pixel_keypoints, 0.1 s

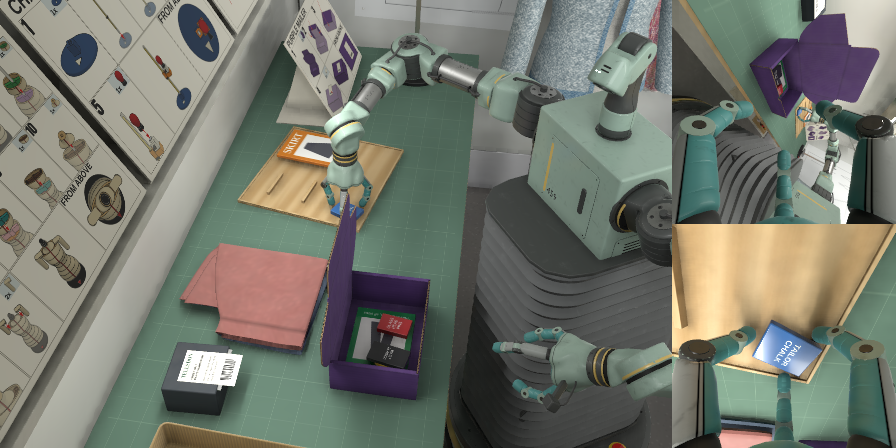R 26 -44 1943, 2 75 66, 81 37 -45, 73, tips 0 -44 147, 38 22 146, -39 22 147. L 311 227 1304, -63 4 77, -72 -41 -57, 80, tips 0 48 147, 41 -24 147, -41 -24 147. Base. Camera 1286, -2 -75 -67

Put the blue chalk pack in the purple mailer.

R508419502493464503525486501t500500500i500500500m500500500 L741708500661683499697710501t500500500i500500500m500500500 B500500500
